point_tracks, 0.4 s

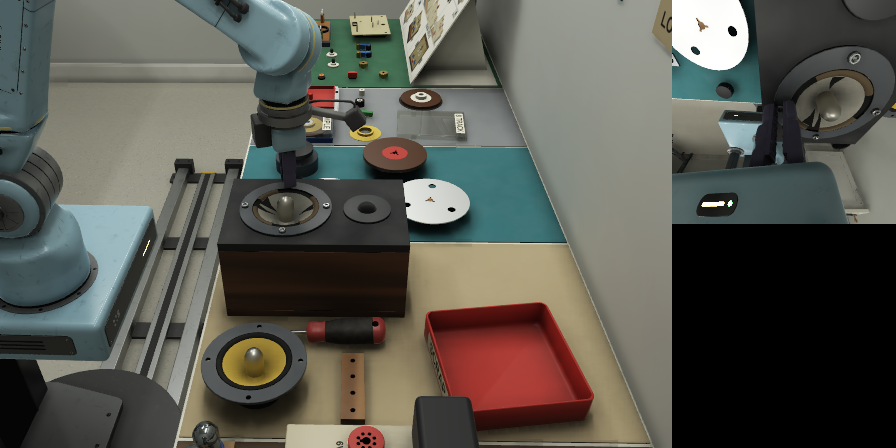R -65 -65 919, 1 81 59, 27 57 -78, 8. Base. Camera 641, -1 -80 -60
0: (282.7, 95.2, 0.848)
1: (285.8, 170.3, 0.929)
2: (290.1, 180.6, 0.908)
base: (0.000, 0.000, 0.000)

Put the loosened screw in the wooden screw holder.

0: (284.2, 94.3, 0.849)
1: (281.7, 172.4, 0.925)
2: (297.6, 176.5, 0.916)
